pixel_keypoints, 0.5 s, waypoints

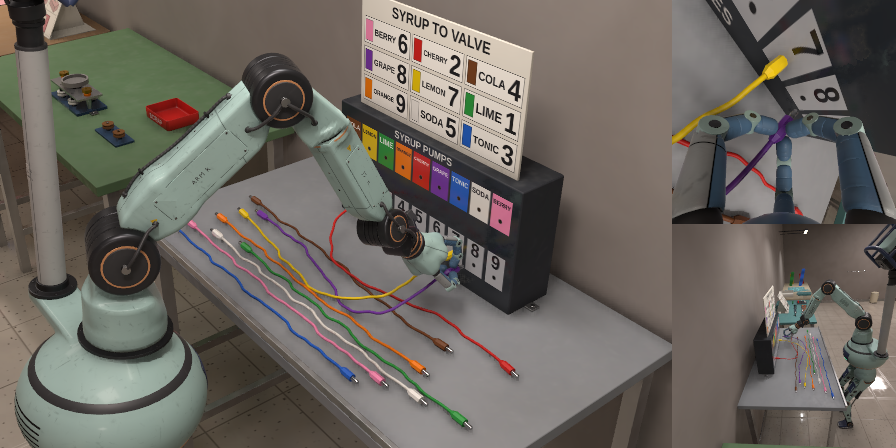R 240 95 1796, 61 35 71, 77 -6 -63, 12, tips 0 -16 132, 9 6 131, -13 8 132. Base. Camera 1101, 0 -85 -52

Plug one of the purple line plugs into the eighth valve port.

R590537507617566504625566509t500508494i501501501m509490492 B500500500
